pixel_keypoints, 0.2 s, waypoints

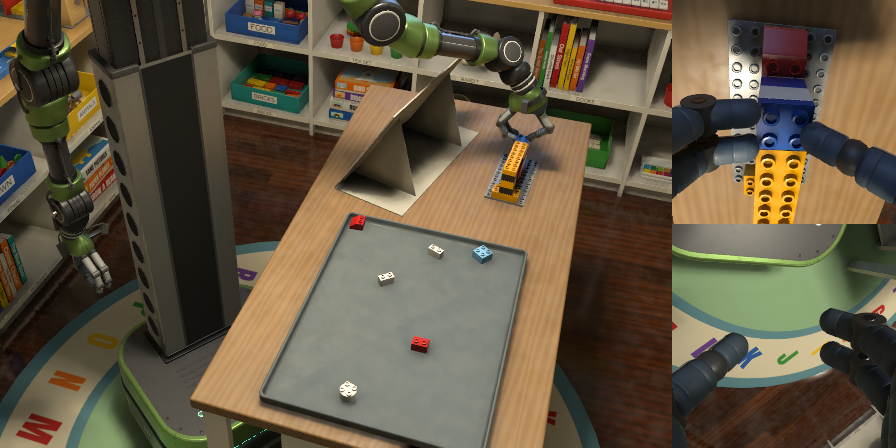R -579 143 1911, 28 87 41, 69 12 -72, 45, tips 0 -32 145, 12 30 147, -12 30 147. L 464 -208 1961, 4 77 64, 92 22 -32, 22, tips 0 18 127, 12 -21 129, -12 -21 129. Base. Camera 1989, 1 -76 -65

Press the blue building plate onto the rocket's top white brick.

R242522500255582501269590499t500499500i500500500m500500500 L690313501689377503678375500t500498500i500503500m500503501 B500500500
